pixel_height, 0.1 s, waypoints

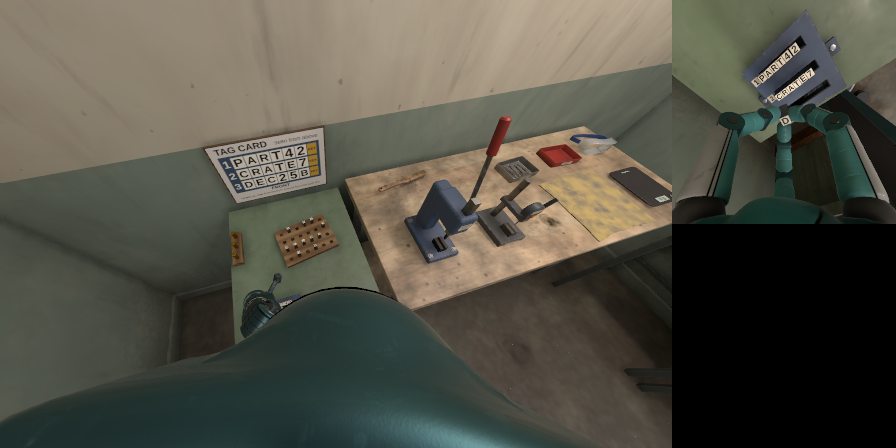R -202 744 132, 0 100 0, 61 0 -79, 11, tips 0 -14 152, 13 7 151, -11 6 152. Base. Camera 858, 0 84 54, 100 0 0

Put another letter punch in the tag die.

R271324105502483497489t500505498i495497497m506497497
